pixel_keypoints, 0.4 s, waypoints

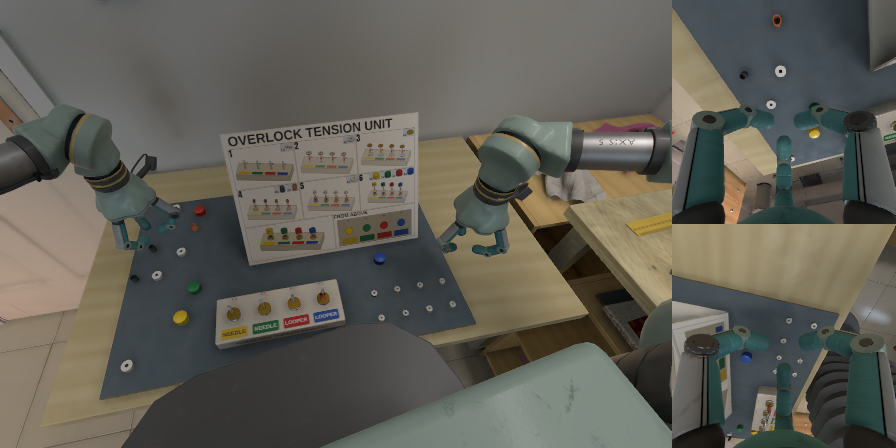R 254 42 631, 0 62 79, -11 78 -62, 36, tips 0 -26 132, 23 13 133, -23 13 133. L -377 20 646, 0 62 78, 95 -25 19, 26, tips 0 21 132, 18 -10 133, -18 -10 132. Base. Head -18 51. Camera 658, 0 -62 -79

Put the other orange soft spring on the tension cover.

R647470501623513501627547501t500500500i500499500m500500500 L287451498331508499305517497t500501500i500500500m500500500 B548511426
